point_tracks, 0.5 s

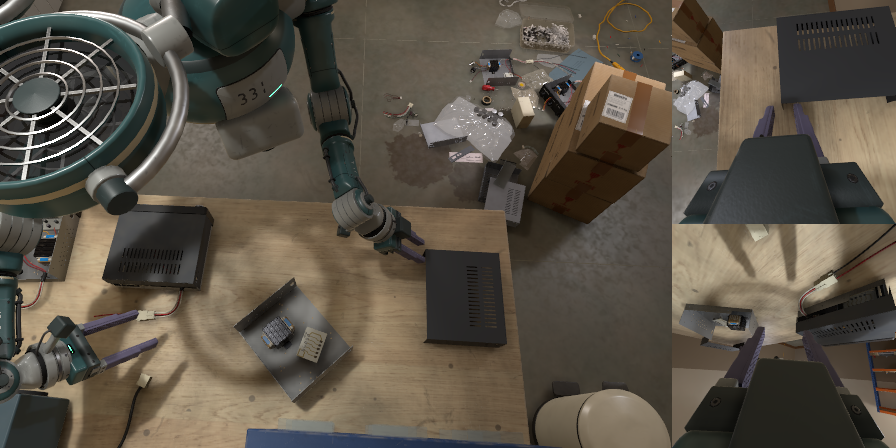R -351 191 817, 54 -13 83, -65 -69 32, 56. L 172 54 949, 63 35 69, -5 91 -41, 28. Camera 935, -1 -41 -91
0: (70.9, 353.9, 0.718)
1: (150.4, 345.5, 0.805)
2: (128.5, 313.3, 0.829)
10: (385.9, 229.5, 0.866)
11: (417.9, 259.9, 0.939)
12: (417.3, 238.5, 0.959)

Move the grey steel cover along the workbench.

0: (71.0, 353.9, 0.718)
1: (150.5, 345.4, 0.805)
2: (128.6, 313.3, 0.829)
10: (395.3, 235.9, 0.891)
11: (425.6, 265.1, 0.965)
12: (424.9, 244.1, 0.985)
